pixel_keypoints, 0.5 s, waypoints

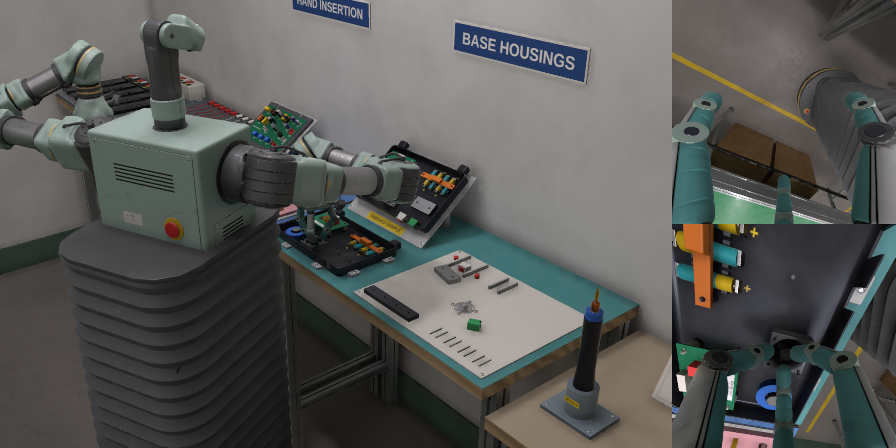R -55 32 2002, 3 90 44, -93 18 -31, 20, tips 0 -21 145, 14 8 143, -14 8 143. L -595 -177 1932, 2 90 43, 100 -6 7, 142, tips 0 82 147, 71 -41 147, -71 -41 147. Base. Camera 1711, -2 -90 -44

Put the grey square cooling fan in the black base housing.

R476453499487514500468519497t500495502i508504503m492505504 L256325499297392499232396499 B500500500
